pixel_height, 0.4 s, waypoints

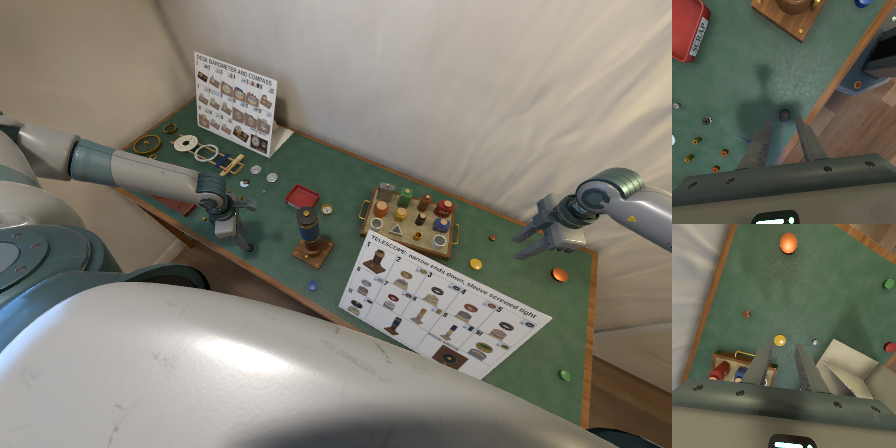R 506 635 286, 0 100 1, -19 1 -98, 41. L -303 742 366, 0 100 0, 18 0 -98, 43. Base. Camera 813, 0 87 49, 100 0 0

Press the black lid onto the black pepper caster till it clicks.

R519247178500499500500 L245242041500500500500 B500500500
